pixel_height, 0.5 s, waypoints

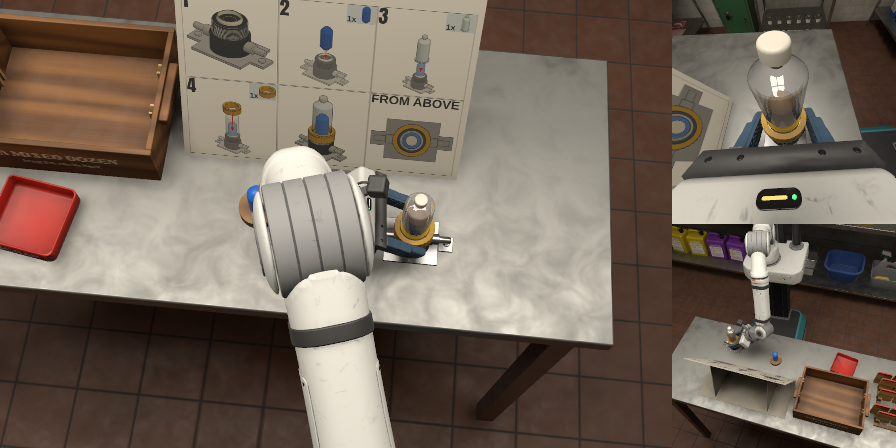R 119 1143 450, 79 62 -3, -2 -2 -100, 58. Camera 1192, 0 93 37, 100 0 0

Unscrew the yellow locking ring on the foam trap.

R415227050501457500490
